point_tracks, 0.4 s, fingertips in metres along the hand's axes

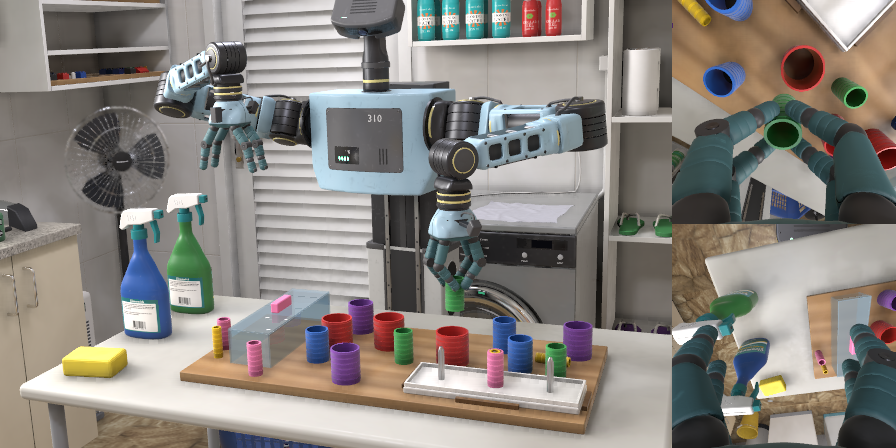R -218 -127 1811, 4 98 21, 85 8 -53, 112, tips 19 -66 131, 19 66 131, -19 66 131, -19 -66 131. L 212 102 1534, 4 98 21, -95 10 -28, 4, tips 20 8 129, 19 -12 130, -19 -14 130, -19 12 130. Base. Camera 1414, -4 -98 -21
0: (228.2, 105.7, 1.786)
1: (208.1, 161.6, 1.846)
2: (256.9, 164.1, 1.776)
3 thumb: (0.019, -0.066, 0.131)
4 index: (0.019, 0.066, 0.131)
5 middle: (-0.019, 0.066, 0.131)
6 ring: (-0.019, -0.066, 0.131)
10: (453.0, 214.2, 1.509)
11: (447.6, 280.6, 1.531)
12: (459.7, 279.0, 1.537)
13 thumb: (0.020, 0.008, 0.129)
14 index: (0.019, -0.012, 0.130)
15 middle: (-0.019, -0.014, 0.130)
16 ring: (-0.019, 0.012, 0.130)
base: (0.000, 0.000, 0.000)

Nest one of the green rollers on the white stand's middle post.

0: (228.1, 105.8, 1.785)
1: (208.0, 161.7, 1.845)
2: (256.8, 164.3, 1.776)
10: (479.1, 221.9, 1.389)
11: (474.4, 293.8, 1.411)
12: (484.8, 292.0, 1.418)
13 thumb: (0.019, 0.001, 0.126)
14 index: (0.019, 0.001, 0.125)
15 middle: (-0.019, -0.001, 0.124)
16 ring: (-0.019, -0.002, 0.123)
